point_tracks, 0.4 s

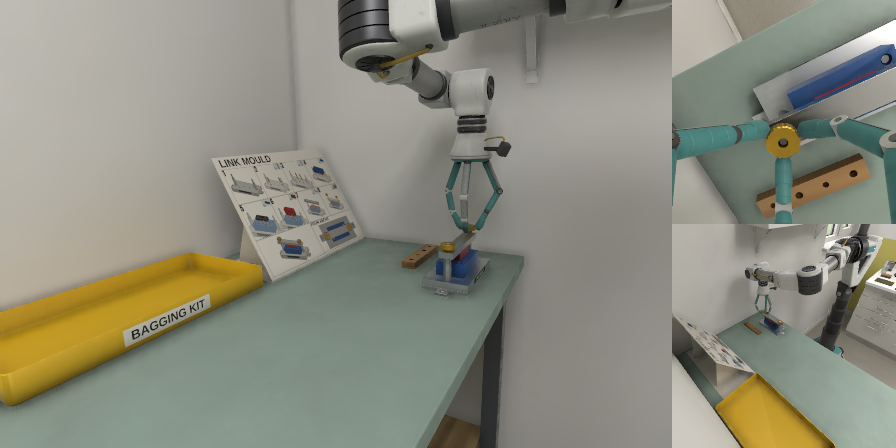R 295 4 900, 4 97 22, -100 5 -2, 28, tips 0 -21 198, 17 10 198, -18 10 198. Base. Camera 309, -4 -97 -22
0: (469.2, 170.9, 0.873)
1: (478.1, 224.5, 0.900)
2: (456.6, 225.5, 0.899)
3: (0.000, -0.021, 0.198)
4: (0.017, 0.010, 0.198)
5: (-0.018, 0.010, 0.198)
base: (0.000, 0.000, 0.000)

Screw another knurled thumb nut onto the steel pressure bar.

0: (469.0, 171.1, 0.873)
1: (474.4, 223.6, 0.911)
2: (460.0, 226.7, 0.888)
5: (-0.016, 0.010, 0.197)
